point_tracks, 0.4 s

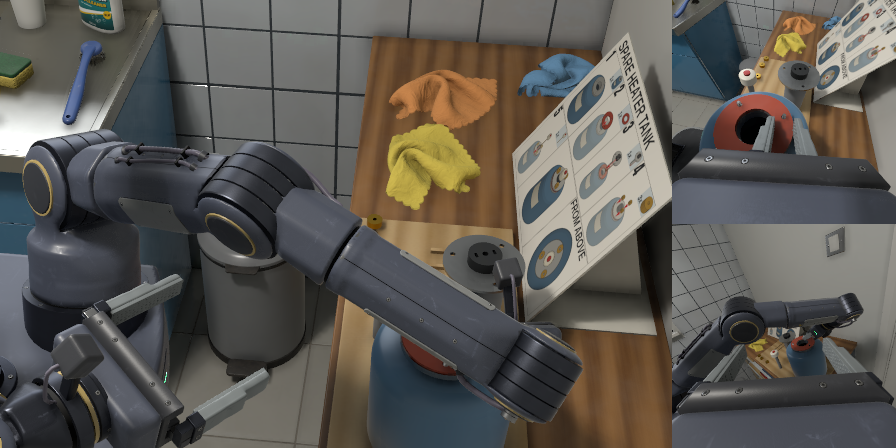R -109 96 798, 70 -35 63, 67 64 -38, 110. L 175 125 1081, -4 -7 100, 100 -1 4, 26. Base. Camera 1773, 2 -75 -66
0: (88.9, 399.4, 0.723)
1: (163.8, 284.2, 0.823)
2: (256.6, 387.3, 0.773)
10: (508.3, 351.1, 0.961)
11: (504.2, 329.7, 1.082)
12: (465.1, 330.4, 1.080)
base: (0.000, 0.000, 0.000)

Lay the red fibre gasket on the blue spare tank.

0: (89.0, 399.2, 0.723)
1: (163.9, 284.2, 0.823)
2: (256.8, 387.1, 0.773)
10: (508.8, 351.9, 0.961)
11: (511.4, 330.2, 1.082)
12: (458.7, 331.1, 1.080)
